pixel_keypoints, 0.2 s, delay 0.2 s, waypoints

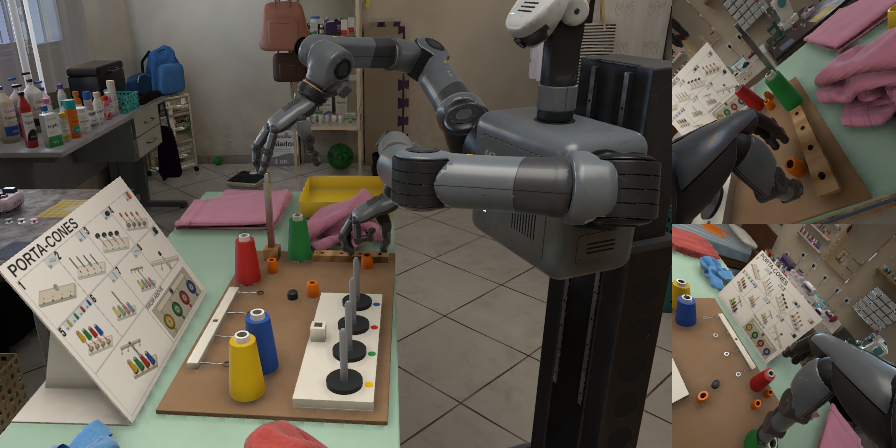R -97 -124 1260, 3 93 37, -95 14 -29, 96, tips 17 -13 122, 29 106 123, 6 107 125, -18 107 121. L 70 51 1381, 1 93 37, 100 -2 4, 58, tips 17 -9 123, 27 -83 125, 6 -84 124, -13 -40 66. Camera 623, -3 -93 -37

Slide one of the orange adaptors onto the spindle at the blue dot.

R449321499479403499425413500t500500500i500500500r500500500 L530467504545540503515541504t500495500i500505500m500505500r500500500
